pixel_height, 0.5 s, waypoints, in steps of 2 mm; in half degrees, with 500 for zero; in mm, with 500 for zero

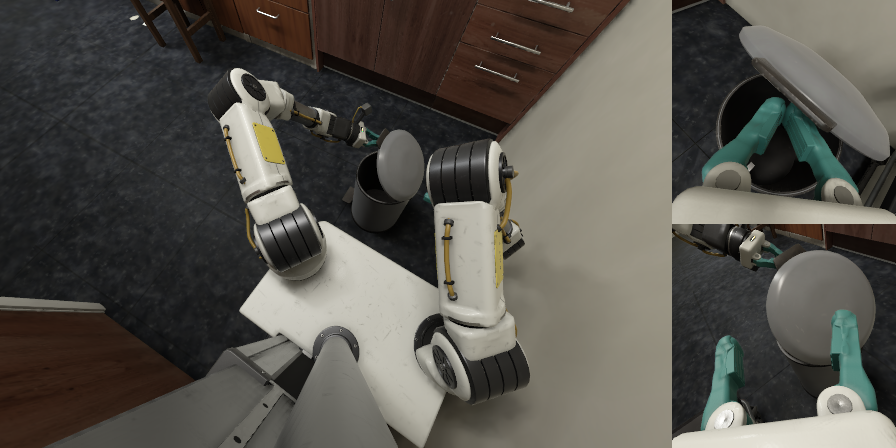R 282 589 323, -50 26 82, 86 4 51, 72. L 138 670 558, 88 47 8, 9 0 -100, 0. Camera 1187, 0 93 36, 100 0 0

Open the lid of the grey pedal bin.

R440190299500500500500 L411136295500500496501
